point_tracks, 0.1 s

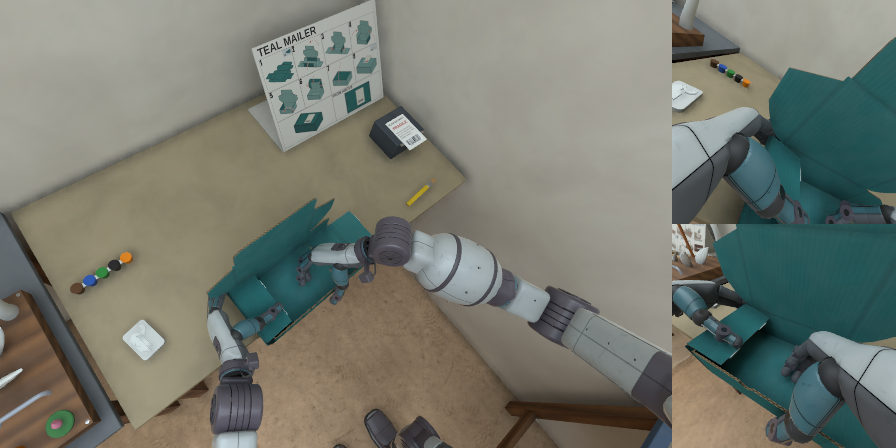R -42 162 934, -25 77 58, -83 -48 29, 70, tips 21 12 153, 30 103 154, 6 103 154. L -195 173 867, 39 -46 80, 89 40 -20, 108, tips 23 5 154, 31 -122 154, 6 -124 155. Base. Camera 950, 16 -40 -90
0: (329.9, 252.5, 0.864)
1: (333.1, 296.8, 0.921)
2: (303.9, 277.7, 0.947)
3: (0.021, 0.012, 0.153)
4: (0.030, 0.103, 0.154)
5: (0.006, 0.103, 0.154)
10: (219.2, 332.3, 0.771)
11: (275.3, 308.8, 0.854)
12: (229.1, 284.9, 0.880)
13: (0.023, 0.005, 0.154)
14: (0.031, -0.122, 0.154)
15: (0.006, -0.124, 0.155)
base: (0.000, 0.000, 0.000)

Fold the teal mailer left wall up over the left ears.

0: (327.5, 253.6, 0.881)
1: (334.3, 299.3, 0.932)
2: (301.6, 278.4, 0.965)
3: (0.021, 0.014, 0.153)
5: (0.001, 0.131, 0.155)
10: (219.0, 332.7, 0.775)
11: (273.8, 308.4, 0.859)
12: (228.7, 285.8, 0.884)
13: (0.021, 0.003, 0.154)
14: (0.030, -0.120, 0.154)
15: (0.005, -0.123, 0.155)
